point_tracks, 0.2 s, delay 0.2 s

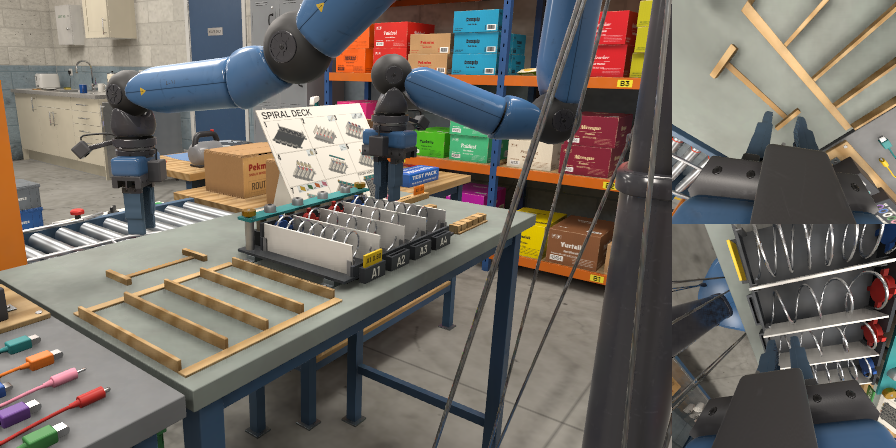R 101 -60 1094, -1 96 27, -77 -17 61, 20. L -340 0 983, -1 96 26, -7 26 -96, 33. Base. Camera 1219, 1 -96 -27
0: (388.7, 130.3, 1.062)
1: (395.2, 193.9, 1.081)
2: (378.3, 191.0, 1.106)
10: (135.0, 154.9, 0.951)
11: (134.8, 227.3, 0.958)
12: (146.8, 219.4, 1.008)
base: (0.000, 0.000, 0.000)

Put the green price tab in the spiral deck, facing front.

0: (391.1, 128.4, 1.156)
1: (397.1, 186.8, 1.177)
2: (381.5, 184.2, 1.201)
10: (134.7, 155.2, 0.951)
11: (134.5, 227.5, 0.958)
12: (146.6, 219.6, 1.008)
